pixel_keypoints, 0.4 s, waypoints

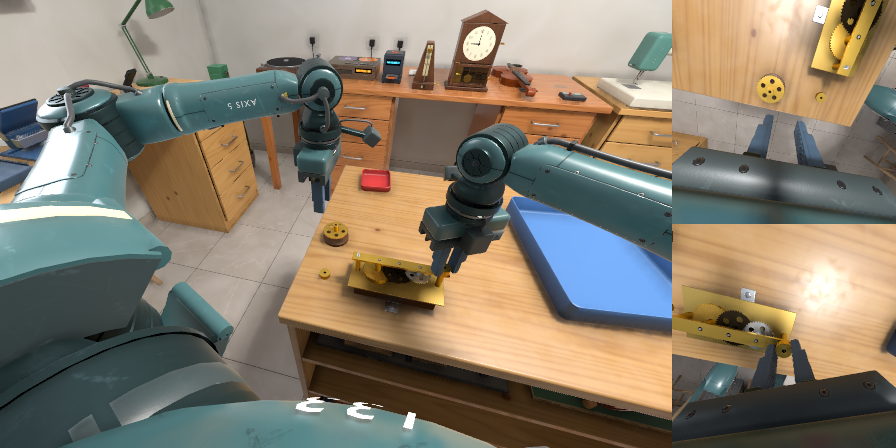R 187 72 467, 0 75 66, 98 -14 16, 21. L -27 -46 536, -1 75 67, -24 64 -73, 31. Base. Head 38 42. Camera 452, 0 -75 -67

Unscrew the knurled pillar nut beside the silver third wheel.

R630480500591559511624563489 L484378501 B500500500 E499500
